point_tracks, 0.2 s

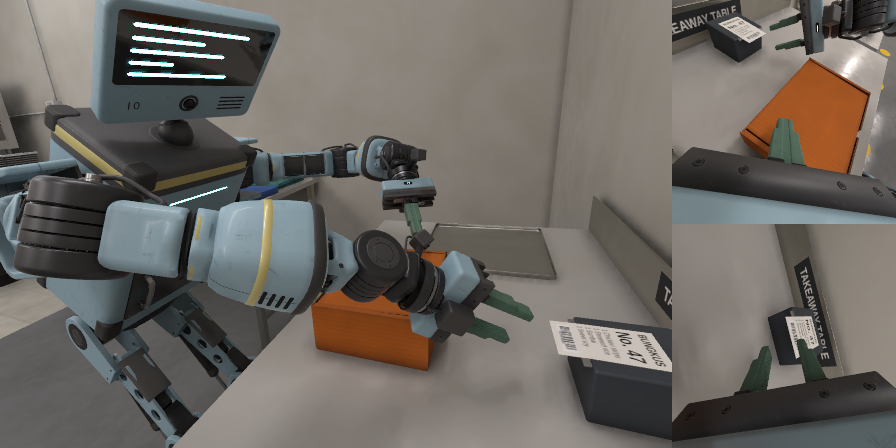R 231 131 464, 91 38 17, 41 -77 -49, 36. L 165 13 716, 8 82 -57, -100 8 -2, 0. Base. Camera 376, -8 -95 -30
0: (430.7, 290.6, 0.444)
1: (495.2, 334.7, 0.478)
2: (523.0, 308.0, 0.450)
10: (404.4, 184.8, 0.784)
11: (410.6, 229.5, 0.716)
12: (420.3, 228.8, 0.716)
base: (0.000, 0.000, 0.000)

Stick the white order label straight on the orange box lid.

0: (442.0, 296.1, 0.435)
1: (507.7, 341.4, 0.468)
2: (535.7, 312.7, 0.442)
10: (404.3, 184.6, 0.784)
11: (410.5, 229.4, 0.716)
12: (420.4, 228.6, 0.716)
